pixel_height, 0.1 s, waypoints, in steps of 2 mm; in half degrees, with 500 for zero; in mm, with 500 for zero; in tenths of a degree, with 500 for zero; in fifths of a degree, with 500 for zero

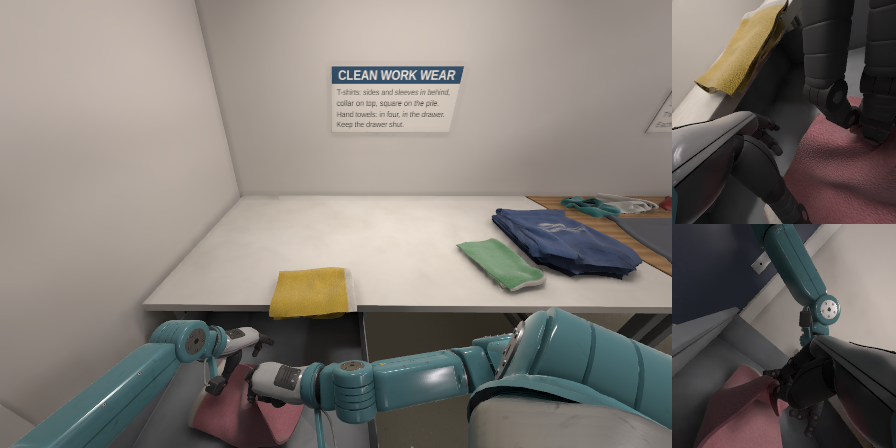R -159 524 217, -51 85 14, -82 -53 23, 0, tips 12 41 123, 22 51 126, 5 47 122. L -218 579 305, -5 100 -8, -50 -10 -86, 96, tips 9 28 115, 23 -120 117, 4 -78 125. Base. Head -45 30. Camera 1308, 0 50 87, 100 0 0

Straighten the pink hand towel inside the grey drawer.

R256394392t507533483i496472485m500496497 L249366362500498500500t500500500i500501501m500500500 B500500500
